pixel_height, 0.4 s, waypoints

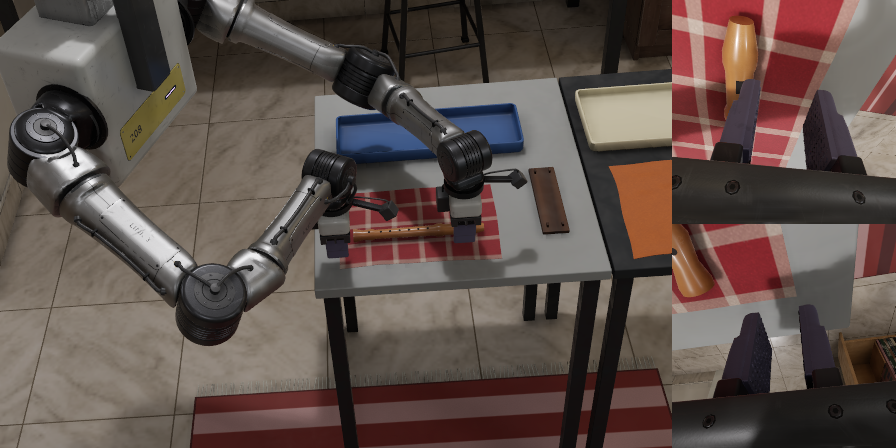R -107 1305 1275, 0 100 0, 2 0 -100, 24. L 123 1308 1302, -1 100 0, 2 1 -100, 35. Base. Camera 1359, -6 70 71, 100 8 0

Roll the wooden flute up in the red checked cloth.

R351246045500500500500 L488237043500500499500 B500500500
